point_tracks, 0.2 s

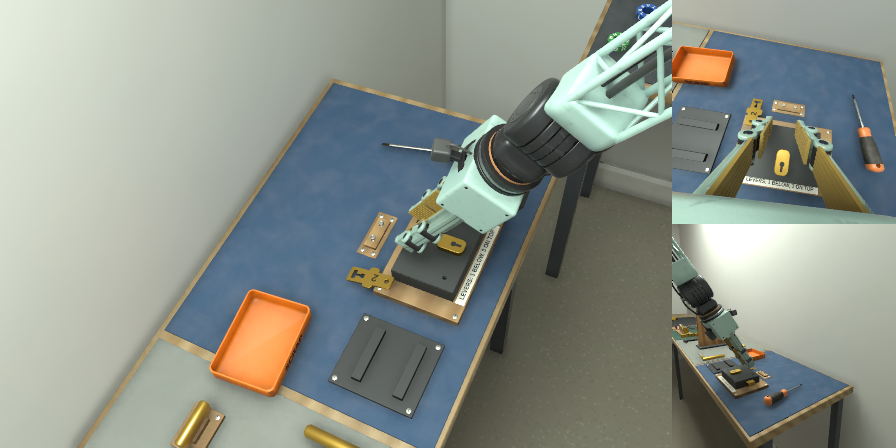R 127 2 1086, -36 32 88, 42 -78 46, 46. Camera 990, -13 -56 -82
0: (456.0, 196.4, 0.981)
1: (408.8, 240.9, 1.071)
2: (424.5, 207.7, 1.101)

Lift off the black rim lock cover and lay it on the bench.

0: (460.6, 198.0, 0.979)
1: (411.3, 241.2, 1.069)
2: (427.0, 207.9, 1.099)
